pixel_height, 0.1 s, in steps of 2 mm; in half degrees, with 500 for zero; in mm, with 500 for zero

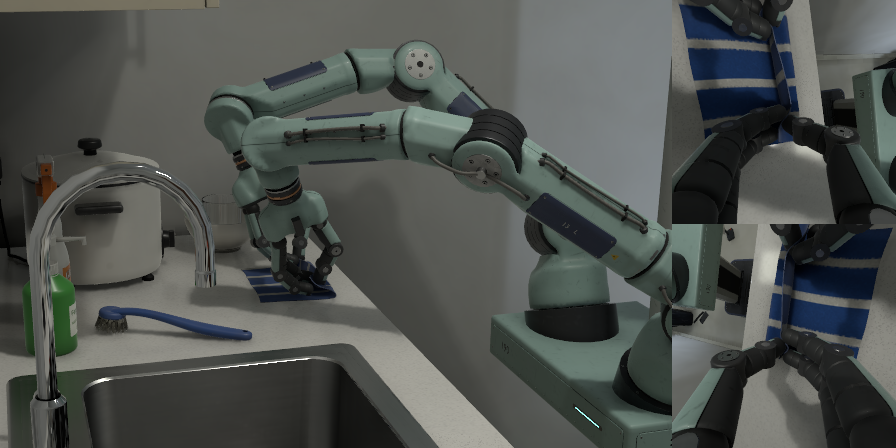R -76 601 1968, 40 90 -15, -87 33 -36, 0, tips 0 -9 178, 15 6 179, -15 10 178. L -33 602 1835, 26 90 34, 93 -33 18, 0, tips 0 8 175, 15 -6 177, -15 -18 176. Camera 1544, 0 27 96, 100 -1 0

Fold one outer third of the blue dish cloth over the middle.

R291253471500500500500t500502499i500497499m500495500 L313276470500500500500t500493497i500508497m500499500
